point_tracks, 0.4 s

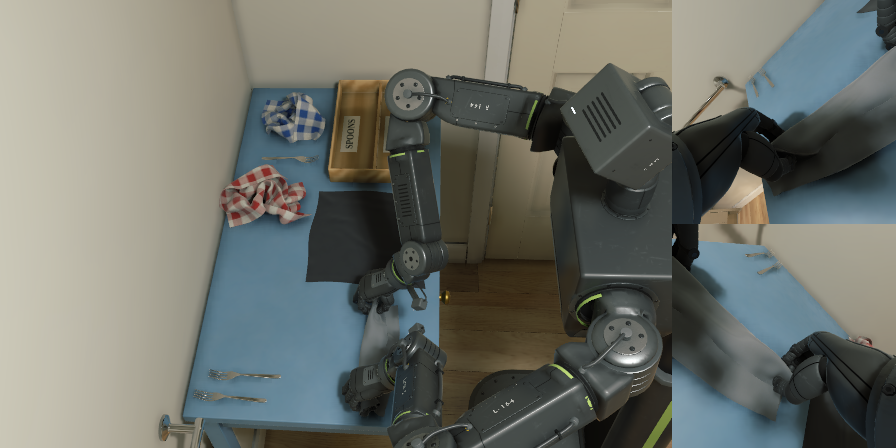R 82 175 1575, 10 61 79, -99 -1 13, 8, tips 14 33 101, 18 52 104, 3 56 104, -11 55 102, -23 56 92. L 63 319 1467, 9 60 79, 99 1 -13, 14, tips 14 -31 101, 17 -55 104, 4 -60 104, -11 -57 103, -23 -59 92. Base. Camera 2154, -8 -60 -79
0: (372.0, 276.5, 1.480)
1: (382.4, 309.3, 1.573)
2: (368.6, 308.9, 1.577)
3: (0.014, 0.033, 0.101)
4: (0.018, 0.052, 0.104)
5: (0.003, 0.056, 0.104)
6: (-0.011, 0.055, 0.102)
7: (-0.023, 0.056, 0.092)
10: (364.3, 362.9, 1.371)
11: (377.4, 392.3, 1.464)
12: (359.5, 391.6, 1.469)
13: (0.014, -0.031, 0.101)
14: (0.017, -0.055, 0.104)
15: (0.004, -0.060, 0.104)
16: (-0.011, -0.057, 0.103)
17: (-0.023, -0.059, 0.092)
base: (0.000, 0.000, 0.000)

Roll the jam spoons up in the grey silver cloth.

0: (372.1, 276.7, 1.481)
1: (382.6, 309.4, 1.574)
2: (368.8, 309.1, 1.578)
3: (0.014, 0.031, 0.101)
4: (0.018, 0.050, 0.104)
5: (0.003, 0.054, 0.105)
6: (-0.011, 0.051, 0.102)
7: (-0.023, 0.052, 0.092)
10: (364.3, 363.5, 1.372)
11: (379.6, 392.9, 1.465)
12: (357.8, 392.1, 1.470)
13: (0.013, -0.027, 0.104)
14: (0.017, -0.056, 0.105)
15: (0.004, -0.060, 0.105)
16: (-0.011, -0.055, 0.102)
17: (-0.023, -0.056, 0.092)
